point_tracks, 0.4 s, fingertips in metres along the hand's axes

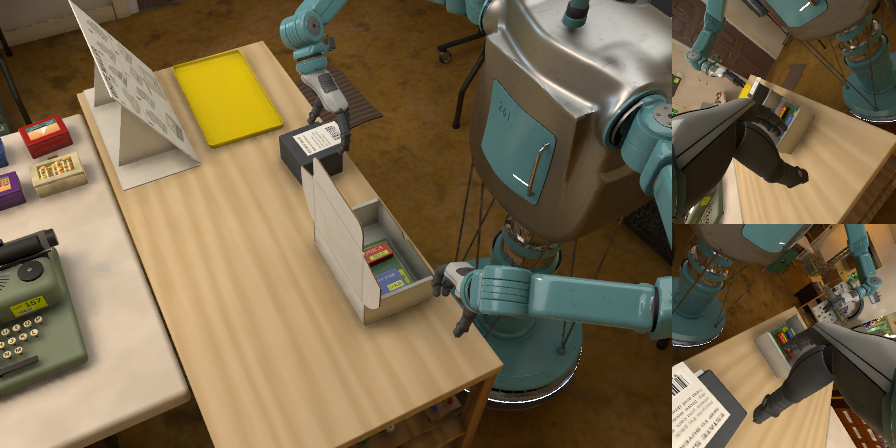R -17 -197 1434, -13 73 68, 63 58 -51, 96, tips 15 -11 123, 21 102 125, 4 105 125. L 197 147 1140, -17 67 72, 21 74 -64, 68, tips 15 -5 125, 21 -87 125, 4 -88 125. Base. Camera 1899, -1 -65 -76
0: (334.2, 83.9, 1.352)
1: (310.4, 118.5, 1.463)
2: (344.2, 146.1, 1.404)
3 thumb: (0.015, -0.011, 0.123)
4 index: (0.021, 0.102, 0.125)
5 middle: (0.004, 0.105, 0.125)
10: (472.0, 265.1, 1.053)
11: (458.1, 330.1, 1.112)
12: (441.9, 288.1, 1.168)
13 thumb: (0.015, -0.005, 0.125)
14 index: (0.021, -0.087, 0.125)
15 middle: (0.004, -0.088, 0.125)
base: (0.000, 0.000, 0.000)

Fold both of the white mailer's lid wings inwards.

0: (317.4, 103.6, 1.296)
1: (296.7, 145.3, 1.392)
2: (329.6, 162.3, 1.358)
3 thumb: (0.015, 0.004, 0.124)
4 index: (0.021, 0.086, 0.126)
5 middle: (0.004, 0.087, 0.125)
10: (422.2, 249.2, 1.059)
11: (405.1, 308.7, 1.126)
12: (402.5, 274.8, 1.172)
13 thumb: (0.015, -0.013, 0.125)
14 index: (0.021, -0.081, 0.125)
15 middle: (0.004, -0.085, 0.125)
